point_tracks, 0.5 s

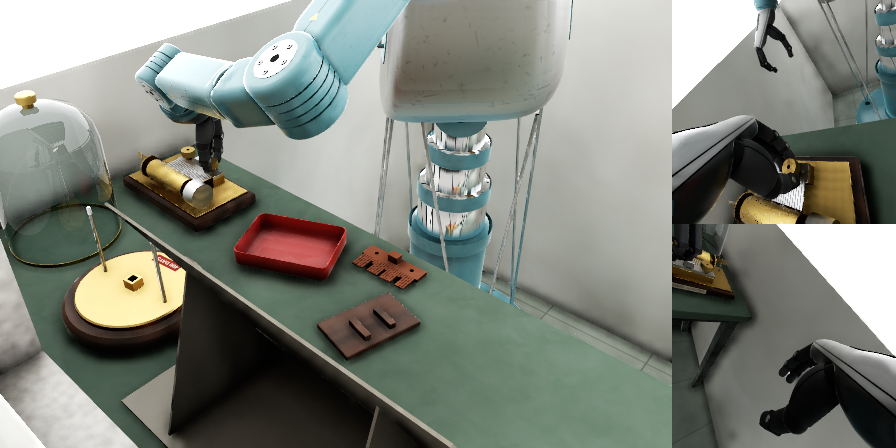R -60 -300 1346, 1 82 57, -97 -12 19, 55, tips 15 12 124, 21 82 126, 4 82 125. L -218 -110 1121, 0 82 57, -6 57 -82, 15, tips 14 -31 124, 24 -63 125, 6 -60 125. Base. Camera 617, -1 -82 -57
0: (303.9, 20.5, 1.277)
1: (323.7, 79.7, 1.339)
2: (288.8, 77.0, 1.353)
3: (0.015, 0.012, 0.124)
4: (0.021, 0.082, 0.126)
5: (0.004, 0.082, 0.125)
10: (200.2, 94.2, 1.052)
11: (206.6, 164.3, 1.106)
12: (211.0, 154.3, 1.135)
13: (0.014, -0.031, 0.124)
14: (0.024, -0.063, 0.125)
15: (0.006, -0.060, 0.125)
base: (0.000, 0.000, 0.000)

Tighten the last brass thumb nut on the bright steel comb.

0: (303.9, 20.4, 1.277)
1: (323.9, 79.7, 1.338)
2: (288.8, 77.0, 1.353)
3: (0.015, 0.011, 0.124)
4: (0.021, 0.083, 0.126)
10: (201.2, 93.5, 1.052)
11: (204.4, 159.9, 1.117)
12: (215.6, 157.2, 1.124)
13: (0.016, -0.049, 0.118)
14: (0.023, -0.053, 0.122)
15: (0.006, -0.052, 0.121)
